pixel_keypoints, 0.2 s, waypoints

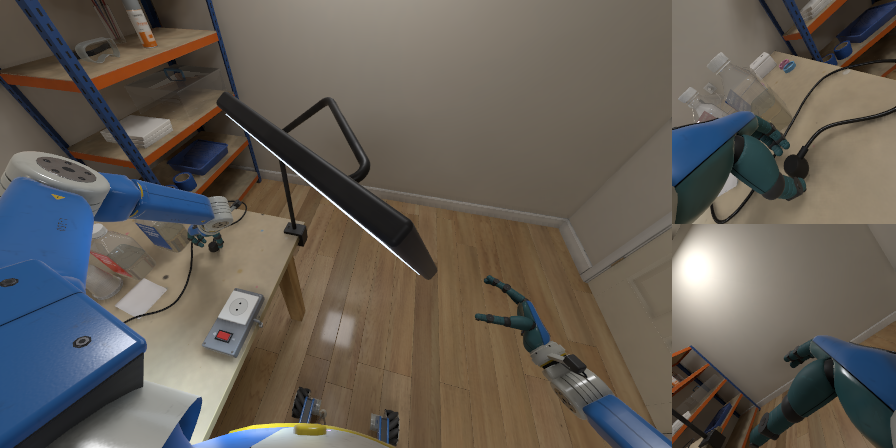R 373 184 611, -83 -35 44, 55 -62 55, 96, tips 15 -12 123, 21 106 124, 4 106 125. L -422 65 830, -2 64 77, 98 17 -12, 47, tips 15 -16 125, 21 -78 126, 4 -77 126. Base. Camera 707, 0 -67 -74

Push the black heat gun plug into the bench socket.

R705646499 L362495513384532509369528508t500497500i500504500m500505500 B500500500
